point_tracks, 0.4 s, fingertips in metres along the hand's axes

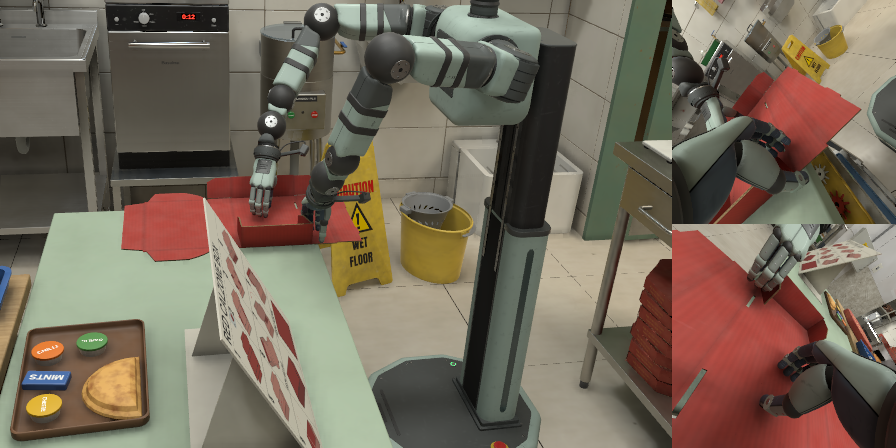R -168 -38 1877, -6 90 44, -15 43 -89, 40, tips 13 14 105, 18 66 105, 3 66 105, -10 66 102. L -39 18 1750, -5 89 45, 27 45 -85, 41, tips 13 -13 105, 18 -66 106, 3 -67 105, -10 -66 102. Base. Camera 1674, 5 -90 -44
0: (266.4, 160.9, 1.824)
1: (268.0, 202.3, 1.903)
2: (262.4, 212.4, 1.850)
3 thumb: (0.013, 0.014, 0.105)
4 index: (0.018, 0.066, 0.105)
5 middle: (0.003, 0.066, 0.105)
6 ring: (-0.010, 0.066, 0.102)
10: (319.8, 182.1, 1.696)
11: (321.1, 237.2, 1.724)
12: (314.4, 224.9, 1.776)
13 thumb: (0.013, -0.013, 0.105)
14 index: (0.018, -0.066, 0.106)
15 middle: (0.003, -0.067, 0.105)
16 ring: (-0.010, -0.066, 0.102)
base: (0.000, 0.000, 0.000)

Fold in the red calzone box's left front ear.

0: (267.1, 165.1, 1.832)
1: (268.8, 206.1, 1.912)
2: (263.2, 216.4, 1.858)
4 index: (0.018, 0.068, 0.106)
10: (310.9, 184.2, 1.687)
11: (310.8, 236.1, 1.729)
12: (308.4, 231.0, 1.751)
13 thumb: (0.014, -0.037, 0.099)
14 index: (0.018, -0.052, 0.103)
15 middle: (0.003, -0.057, 0.104)
16 ring: (-0.010, -0.059, 0.101)
